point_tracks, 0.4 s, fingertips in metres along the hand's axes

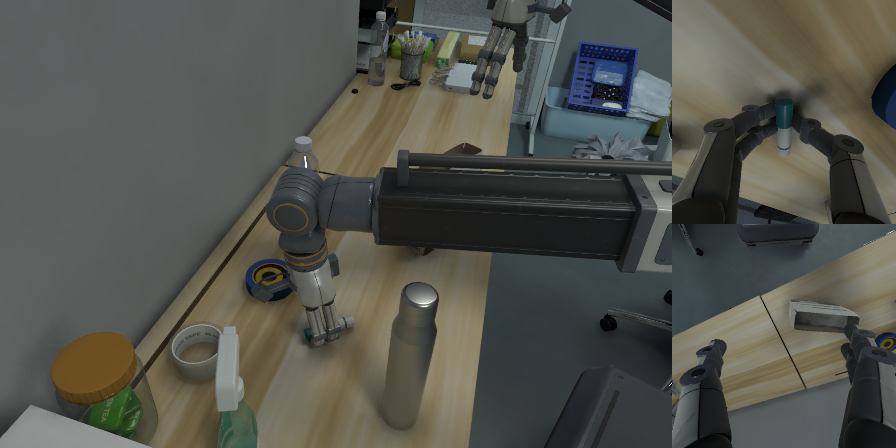R 282 -254 892, -2 80 60, -62 46 -64, 126, tips 0 -75 146, 12 74 147, -12 74 147. L -26 158 802, 9 76 64, -37 -57 73, 12, tips 0 15 145, 12 -15 146, -12 -14 147. Camera 628, 3 -80 -60
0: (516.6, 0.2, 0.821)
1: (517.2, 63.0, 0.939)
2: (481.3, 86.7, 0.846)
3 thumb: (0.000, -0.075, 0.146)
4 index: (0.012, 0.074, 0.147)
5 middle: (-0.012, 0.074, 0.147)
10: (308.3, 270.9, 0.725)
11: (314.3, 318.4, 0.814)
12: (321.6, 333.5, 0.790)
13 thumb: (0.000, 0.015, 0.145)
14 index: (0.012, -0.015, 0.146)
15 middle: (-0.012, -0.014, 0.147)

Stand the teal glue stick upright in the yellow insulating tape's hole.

0: (516.8, 0.1, 0.820)
1: (517.3, 63.0, 0.939)
2: (481.4, 86.7, 0.846)
10: (315.1, 248.9, 0.705)
11: (311.7, 299.4, 0.793)
12: (314.8, 309.9, 0.779)
13 thumb: (0.000, -0.002, 0.138)
14 index: (0.012, -0.002, 0.141)
15 middle: (-0.012, 0.001, 0.141)
